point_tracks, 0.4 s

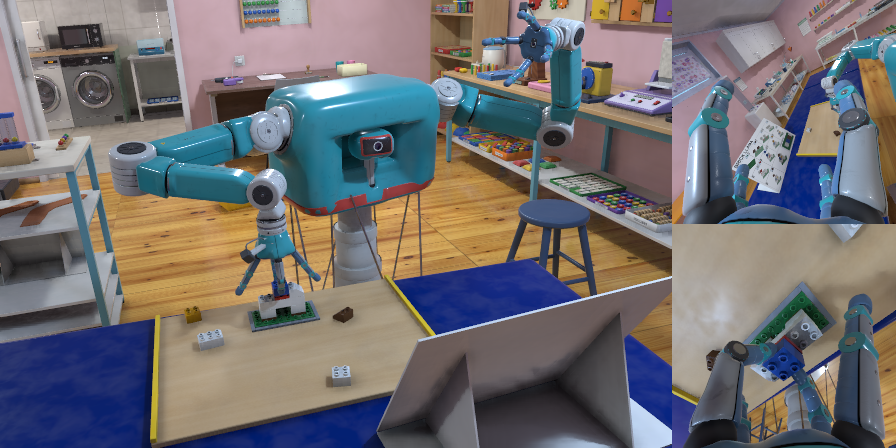R -119 129 1222, 8 92 37, -25 -34 90, 25, tips 0 -19 122, 85 0 117, 0 19 122, -81 0 120. L 386 -376 1253, -74 35 -57, -67 -43 61, 126, tips 0 73 123, 73 0 123, 0 -73 123, -73 0 123. Base. Camera 658, -6 -93 -37
0: (271.8, 231.9, 1.178)
1: (280.4, 288.9, 1.202)
2: (276.9, 279.7, 1.242)
3: (0.000, -0.019, 0.122)
4: (0.085, 0.000, 0.117)
5: (0.000, 0.019, 0.122)
6: (-0.081, 0.000, 0.120)
10: (543.2, 39.7, 1.322)
11: (485.5, 41.2, 1.297)
12: (543.7, 57.7, 1.209)
13: (0.000, 0.073, 0.123)
14: (0.073, 0.000, 0.123)
15: (0.000, -0.073, 0.123)
16: (-0.073, 0.000, 0.123)
base: (0.000, 0.000, 0.000)

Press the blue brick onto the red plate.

0: (272.1, 237.2, 1.181)
1: (280.0, 292.2, 1.213)
2: (277.7, 285.8, 1.240)
3: (0.000, 0.006, 0.106)
4: (0.085, 0.000, 0.118)
5: (0.000, -0.016, 0.097)
6: (-0.086, 0.000, 0.117)
10: (543.2, 39.7, 1.321)
11: (485.5, 41.2, 1.296)
12: (543.7, 57.7, 1.208)
